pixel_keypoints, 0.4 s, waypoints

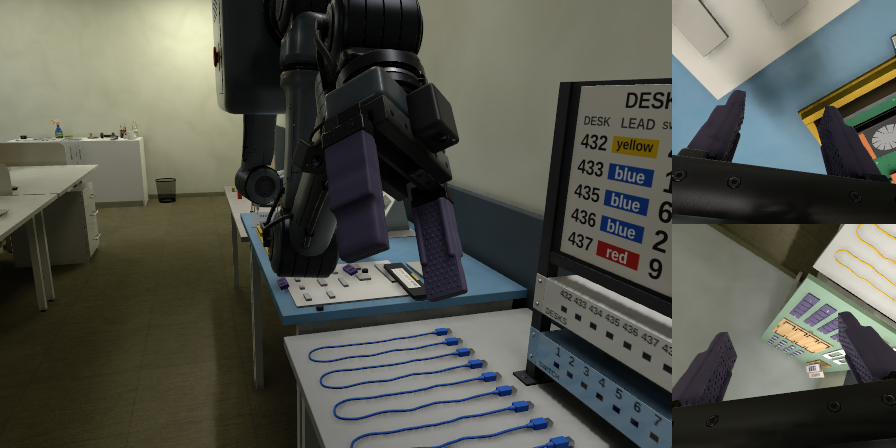R 46 24 314, 8 88 -46, 60 33 73, 94. L 79 42 1509, -2 97 26, -88 -14 46, 68. Base. Camera 490, 1 -97 -25

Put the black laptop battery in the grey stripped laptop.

R548336500 L553476414535537404567538429
